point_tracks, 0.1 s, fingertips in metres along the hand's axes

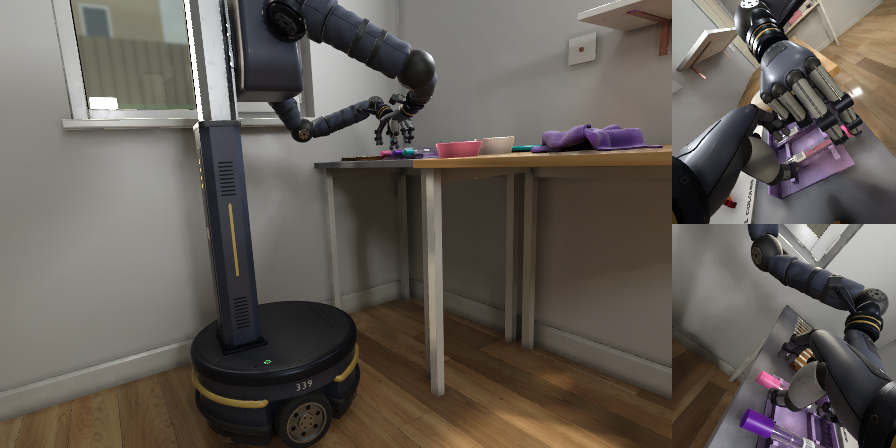R 179 -290 1405, -13 90 42, -58 -41 70, 48, tips 15 15 124, 24 78 125, 6 78 125, -10 40 66, -21 39 59. L 248 -304 1454, 23 97 -7, -55 19 82, 42, tips 15 -19 125, 24 -75 125, 6 -75 125, -10 -40 66, -21 -39 59. Base. Camera 807, -6 -98 -17
0: (390.9, 108.9, 1.355)
1: (391.0, 145.4, 1.381)
2: (378.5, 140.4, 1.429)
3 thumb: (0.015, 0.015, 0.124)
4 index: (0.024, 0.078, 0.125)
5 middle: (0.006, 0.078, 0.125)
6 ring: (-0.010, 0.040, 0.066)
7 little: (-0.021, 0.039, 0.059)
10: (393.4, 111.1, 1.462)
11: (395.7, 144.5, 1.479)
12: (407.0, 138.6, 1.428)
13 thumb: (0.015, -0.019, 0.125)
14 index: (0.024, -0.075, 0.125)
15 middle: (0.006, -0.075, 0.125)
16 ring: (-0.010, -0.040, 0.066)
17 little: (-0.021, -0.039, 0.059)
base: (0.000, 0.000, 0.000)

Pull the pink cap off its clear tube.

0: (391.3, 112.5, 1.356)
1: (390.2, 148.4, 1.387)
2: (379.5, 144.0, 1.428)
3 thumb: (0.015, 0.020, 0.124)
4 index: (0.024, 0.073, 0.125)
5 middle: (0.006, 0.073, 0.125)
10: (393.5, 114.5, 1.464)
11: (396.8, 147.3, 1.476)
12: (406.0, 142.5, 1.435)
13 thumb: (0.015, -0.024, 0.125)
14 index: (0.024, -0.070, 0.125)
15 middle: (0.006, -0.070, 0.125)
16 ring: (-0.010, -0.041, 0.066)
